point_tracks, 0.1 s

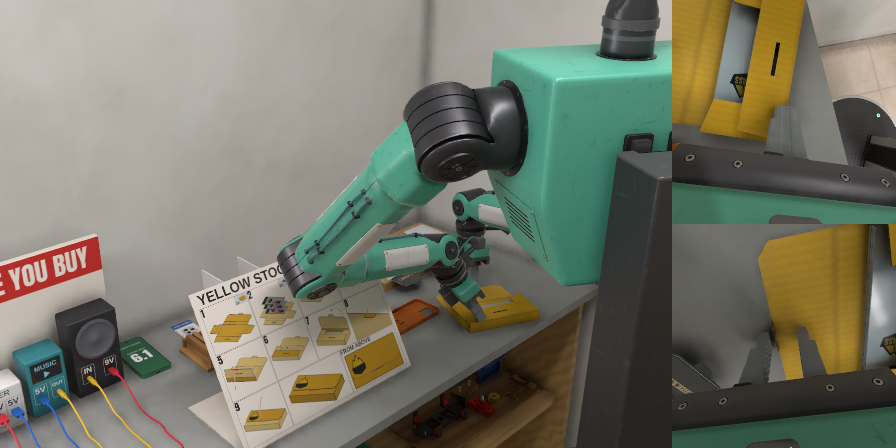R 325 148 1927, 2 93 36, 33 33 -88, 28. L 320 202 1751, 52 71 48, 35 33 -88, 0. Base. Camera 926, -1 -92 -40
0: (469.3, 238.2, 1.884)
1: (462.9, 279.5, 1.948)
2: (472.2, 287.4, 1.906)
10: (454.2, 277.4, 1.694)
11: (480.8, 315.5, 1.742)
12: (476.3, 311.6, 1.760)
base: (0.000, 0.000, 0.000)

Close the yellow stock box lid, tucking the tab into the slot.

0: (467.8, 237.3, 1.892)
1: (461.3, 278.5, 1.956)
2: (470.6, 286.3, 1.914)
10: (454.3, 278.9, 1.695)
11: (480.6, 317.1, 1.743)
12: (476.0, 313.2, 1.761)
